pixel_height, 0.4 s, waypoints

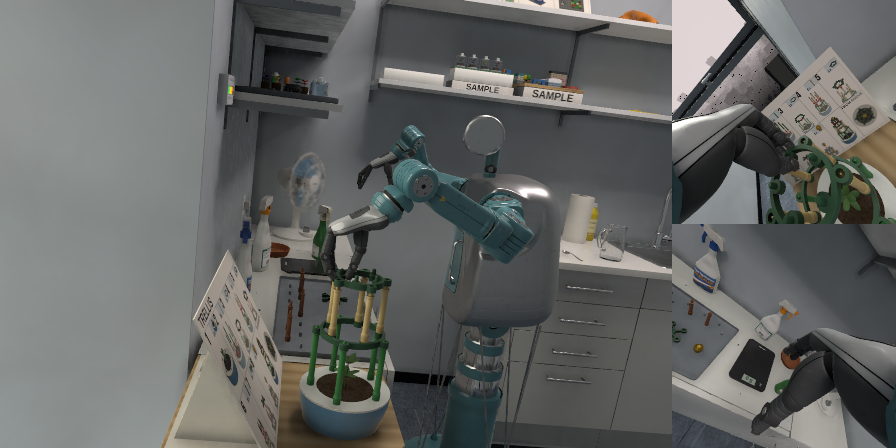R 179 260 1992, 0 100 0, -100 0 8, 96, tips 15 -12 123, 21 106 124, 4 106 125. L 46 299 1015, -5 100 -2, 99 5 12, 14, tips 14 -32 126, 21 -60 128, 3 -61 129. Base. Camera 607, 2 20 98, 99 -12 0

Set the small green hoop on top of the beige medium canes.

L339275299500501500487t499488497i500506499m501508497 B500499500
